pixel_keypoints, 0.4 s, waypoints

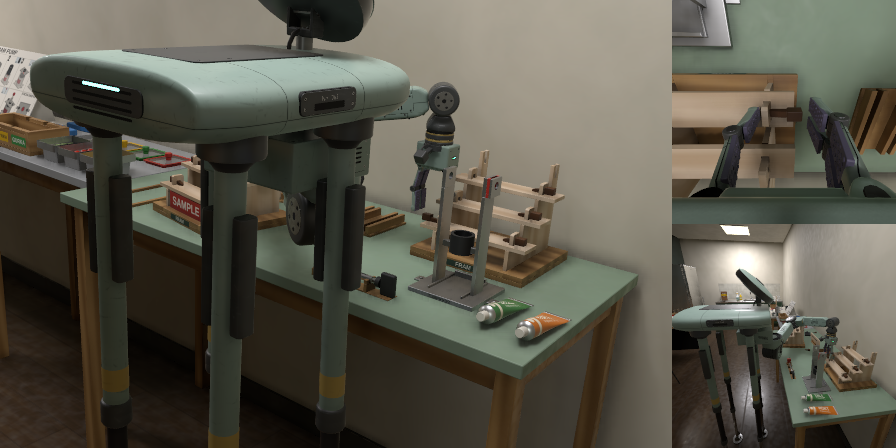R 221 -42 1724, -6 95 31, -78 -24 58, 62. Base. Camera 594, 6 -95 -31

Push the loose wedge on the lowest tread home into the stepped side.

R603402504609482508587474500
